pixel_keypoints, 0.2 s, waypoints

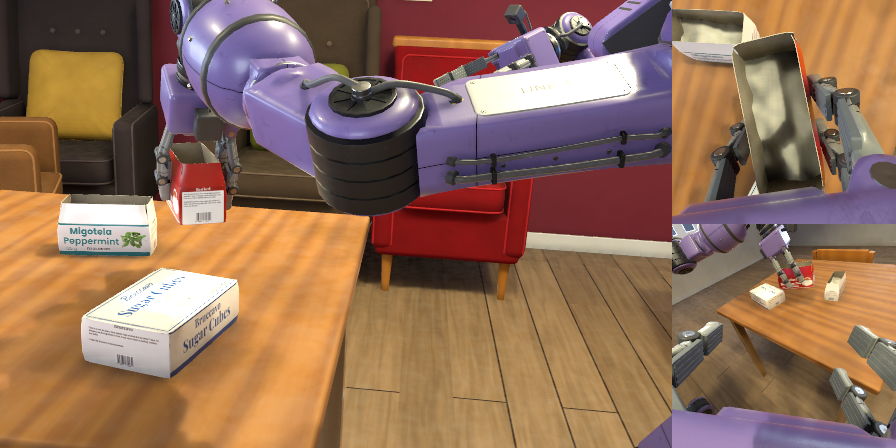R 212 -214 1201, -78 45 -44, -45 9 89, 128. L -193 -55 1018, -19 75 64, 93 -7 35, 64. Camera 398, 4 -95 -29

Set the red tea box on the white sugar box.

R680260500 L350337453381452452323454466
